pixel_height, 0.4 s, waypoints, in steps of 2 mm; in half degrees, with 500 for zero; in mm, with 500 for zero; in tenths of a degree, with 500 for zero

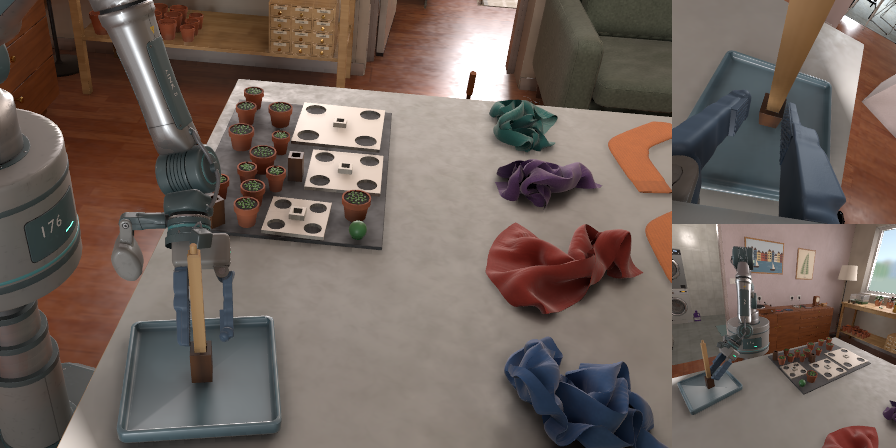R -170 757 785, 9 67 -74, -99 -1 -12, 42. Base. Camera 1679, 3 57 82, 100 -5 0

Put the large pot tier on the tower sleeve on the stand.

R207281479500487500500 B500500500
